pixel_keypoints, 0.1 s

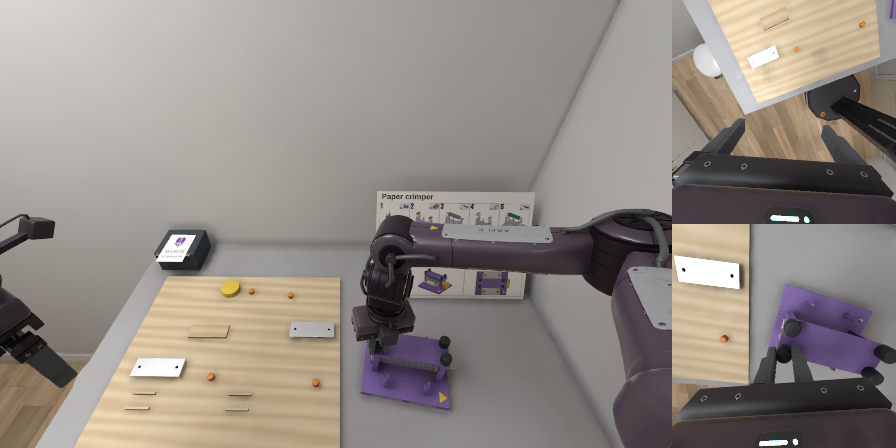R 89 256 663, 0 77 64, 98 -12 15, 21. L -385 166 404, 0 77 64, 89 29 -35, 110. Base. Camera 737, 0 -77 -64

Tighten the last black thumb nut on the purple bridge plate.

R547629500528683499553676503 L137604501 B500500500
